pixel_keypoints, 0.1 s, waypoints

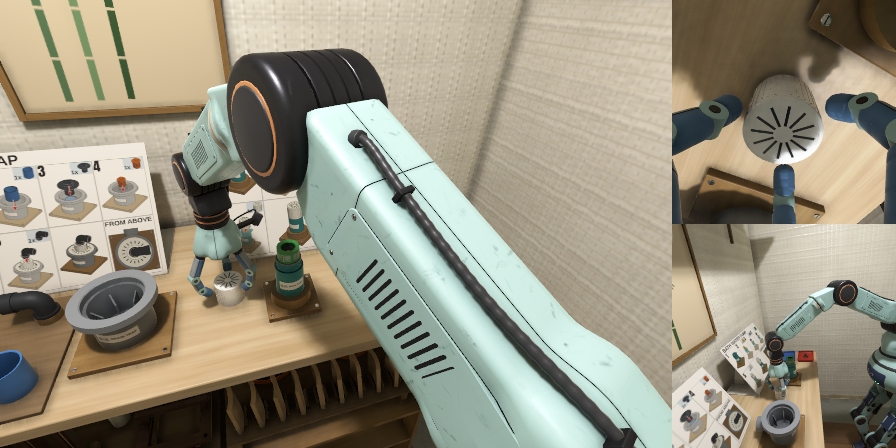R -228 117 699, -2 82 57, 25 55 -79, 68, tips 0 -42 146, 36 21 147, -36 21 147. Base. Camera 550, 3 -82 -57

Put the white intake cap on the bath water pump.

R382526518393571519392617514i500500500m499500500 B500500500
